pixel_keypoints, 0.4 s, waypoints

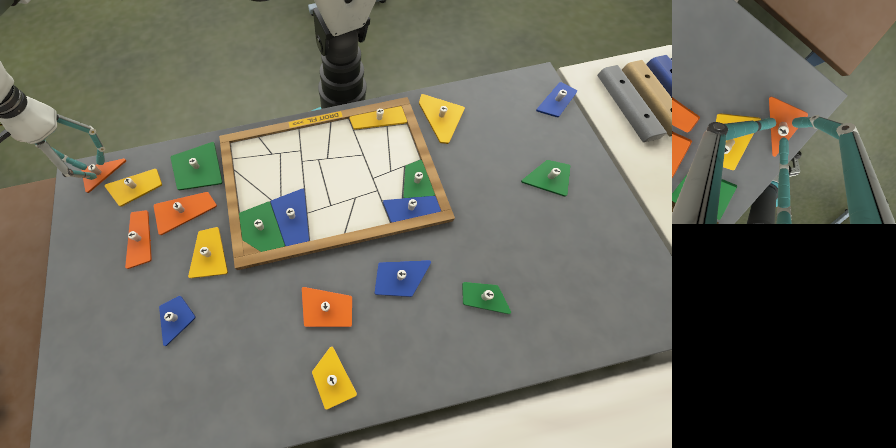R -559 -129 801, 4 38 92, -33 -87 37, 29, tips 0 -21 200, 18 11 199, -18 10 200. Base. Camera 700, -4 -38 -92

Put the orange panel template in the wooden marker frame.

R219371517260427518259409511t500508500i494496500m507496500 B500500500
